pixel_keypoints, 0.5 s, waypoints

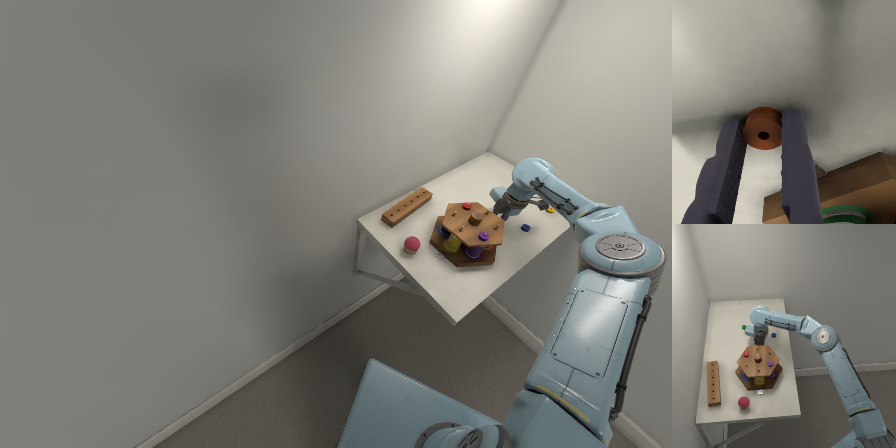R 538 -9 852, 0 64 77, 15 76 -63, 23. Base. Camera 656, 0 -65 -76

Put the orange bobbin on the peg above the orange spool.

R694433389669476393672483409 B500500500
